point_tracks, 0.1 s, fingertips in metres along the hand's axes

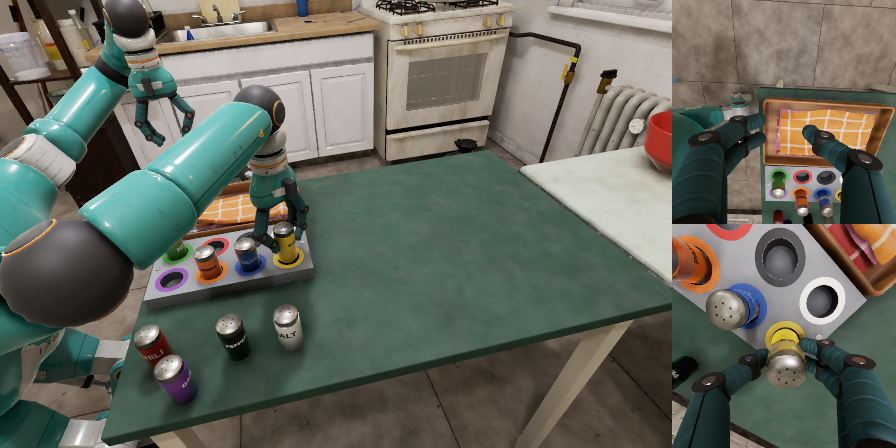R -95 26 633, 6 79 61, 56 -54 64, 30, tips 0 -23 145, 12 24 146, -12 24 147. L -372 -200 787, 7 79 61, 98 -18 12, 40, tips 0 29 145, 12 -28 147, -12 -28 146. Base. Camera 480, -6 -79 -61
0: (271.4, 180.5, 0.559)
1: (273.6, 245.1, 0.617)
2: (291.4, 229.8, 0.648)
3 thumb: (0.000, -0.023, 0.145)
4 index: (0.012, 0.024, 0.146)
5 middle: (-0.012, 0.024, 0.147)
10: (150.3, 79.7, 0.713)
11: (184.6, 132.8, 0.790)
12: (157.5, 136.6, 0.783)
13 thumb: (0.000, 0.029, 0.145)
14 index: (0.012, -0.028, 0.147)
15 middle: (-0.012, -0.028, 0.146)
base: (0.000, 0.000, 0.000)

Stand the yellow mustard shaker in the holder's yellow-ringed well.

0: (271.3, 183.2, 0.562)
1: (276.2, 244.8, 0.625)
2: (288.6, 234.1, 0.647)
3 thumb: (0.000, -0.011, 0.141)
4 index: (0.012, 0.015, 0.144)
5 middle: (-0.012, 0.012, 0.144)
10: (150.3, 79.6, 0.713)
11: (184.7, 132.8, 0.790)
12: (157.4, 136.6, 0.783)
13 thumb: (0.000, 0.029, 0.146)
15 middle: (-0.012, -0.028, 0.147)
